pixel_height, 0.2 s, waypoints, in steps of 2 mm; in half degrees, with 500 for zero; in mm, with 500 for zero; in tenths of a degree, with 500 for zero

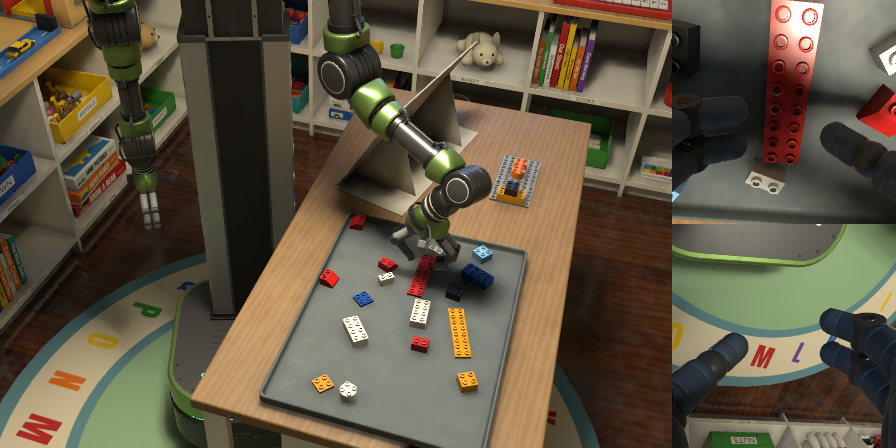R -468 1362 1588, 10 92 -37, 23 -39 -89, 45, tips 0 -32 145, 12 30 147, -12 30 147. L 202 1163 1225, 2 100 -1, -94 2 33, 41, tips 0 29 129, 12 -28 130, -12 -28 130. Base. Camera 1989, 1 65 76, 100 -1 0

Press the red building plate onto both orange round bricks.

R151220313499500500501t500499500i500500500m500500500 L422269403500500498499t500500500i500500500m500500499 B499500500
